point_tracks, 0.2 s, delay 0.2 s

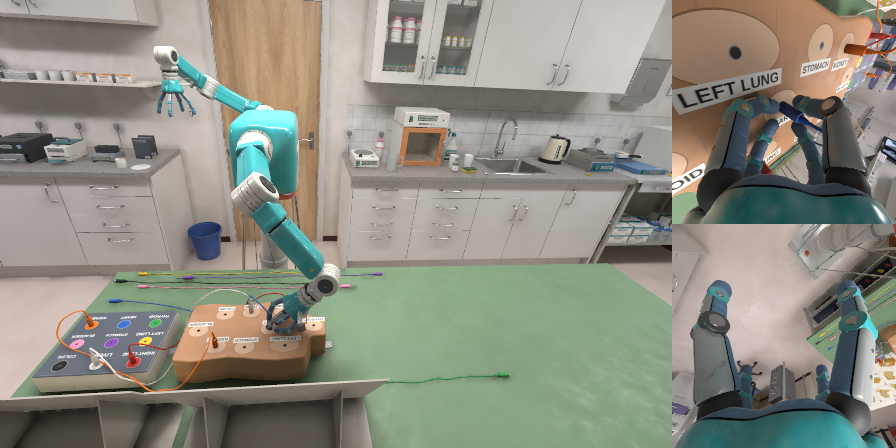R -693 -489 1348, -4 88 47, 9 47 -88, 126, tips 0 -73 123, 72 0 123, 0 72 123, -72 0 123. L -175 284 885, -71 64 29, -41 -4 -91, 26, tips 0 22 124, 16 0 122, 0 -18 123, -22 0 123. Base. Camera 1625, 5 -88 -47
0: (170.0, 80.2, 1.292)
1: (181.5, 108.2, 1.412)
2: (169.3, 113.2, 1.284)
3: (0.000, -0.073, 0.123)
4: (0.072, 0.000, 0.123)
5: (0.000, 0.072, 0.123)
6: (-0.072, 0.000, 0.123)
10: (302.2, 298.7, 0.850)
11: (268.6, 324.7, 0.864)
12: (278.2, 320.6, 0.906)
13: (0.000, 0.022, 0.124)
14: (0.016, 0.000, 0.122)
15: (0.000, -0.018, 0.123)
16: (-0.022, 0.000, 0.123)
base: (0.000, 0.000, 0.000)

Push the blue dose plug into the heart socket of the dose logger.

0: (170.0, 80.3, 1.292)
1: (181.5, 108.2, 1.412)
2: (169.4, 113.2, 1.283)
10: (309.1, 282.8, 0.832)
11: (277.4, 312.9, 0.844)
12: (286.4, 308.1, 0.888)
13: (0.000, 0.021, 0.124)
14: (0.022, 0.000, 0.123)
15: (0.000, -0.021, 0.123)
16: (-0.020, 0.000, 0.124)
